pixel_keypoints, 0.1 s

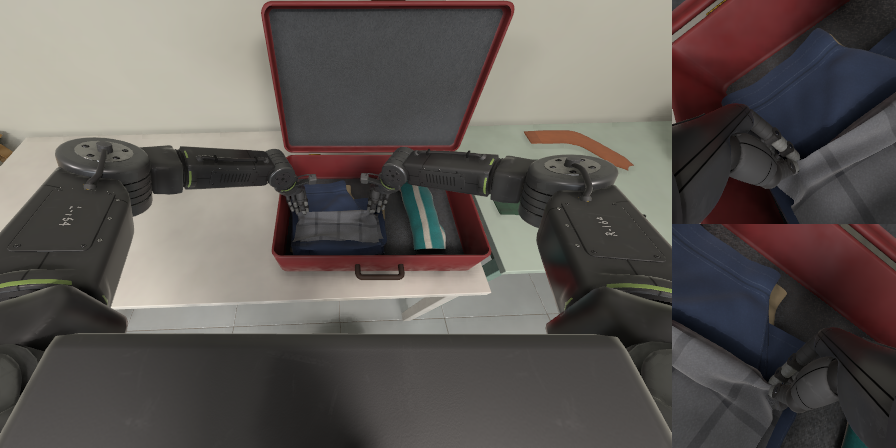R 110 -47 735, -17 83 54, -2 -55 84, 0, tips 13 33 104, 18 42 105, 4 38 104, -11 38 102, -23 40 92. L -98 -42 733, 19 82 54, 2 55 -84, 0, tips 13 -34 104, 19 -42 106, 3 -40 105, -10 -38 102, -23 -40 91. Base. Head 0 60. Camera 1445, 0 -50 -87

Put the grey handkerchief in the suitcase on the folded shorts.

R544422501t503522489i498485493m501496498r500501500l500500500 L457425501467481501468476501t503477489i497514493m501505498r500500500l500500500 B500500500 E500500
